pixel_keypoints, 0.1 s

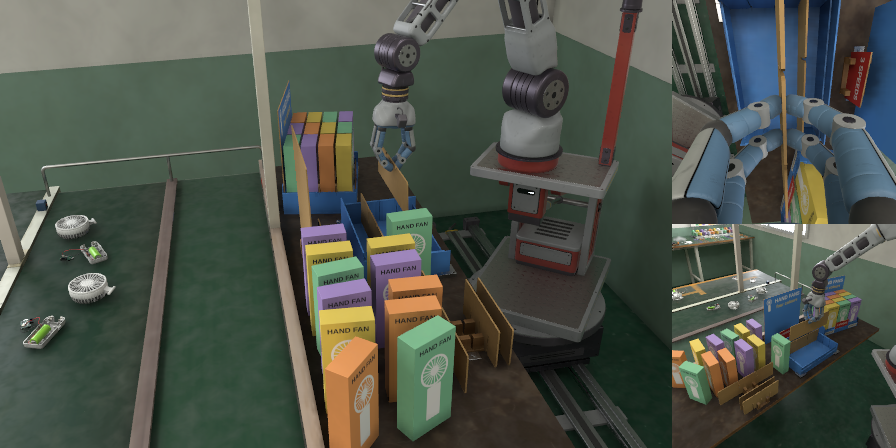R 129 -142 1532, -1 91 42, -99 6 -15, 0, tips 18 -7 146, 18 7 146, -18 6 146, -18 -7 146. Base. Camera 834, -4 -88 -47

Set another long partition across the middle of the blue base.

R557363516558436516550437516t500512494i500483492m500481490r500519490 B500500500
